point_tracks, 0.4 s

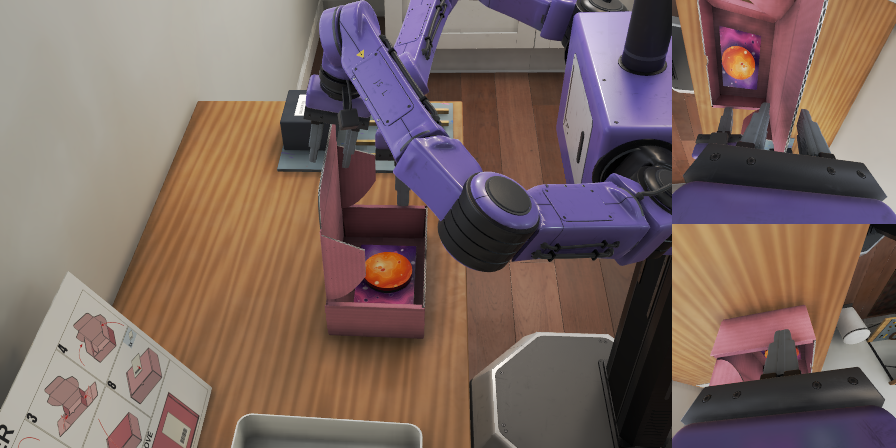R 120 -47 1353, 2 95 31, 99 2 -12, 0. L -8 -108 1163, -14 71 69, -99 -17 -2, 40. Base. Camera 980, -7 -73 -68
0: (402.6, 130.4, 1.316)
1: (396.6, 196.7, 1.354)
2: (407.8, 196.8, 1.351)
10: (340.7, 87.9, 1.080)
11: (310.4, 149.5, 1.162)
12: (348.9, 156.2, 1.164)
base: (0.000, 0.000, 0.000)

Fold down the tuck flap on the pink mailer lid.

0: (402.5, 132.6, 1.319)
1: (396.7, 198.6, 1.358)
2: (407.9, 198.7, 1.355)
10: (338.6, 88.7, 1.080)
11: (308.6, 150.2, 1.163)
12: (347.0, 156.8, 1.164)
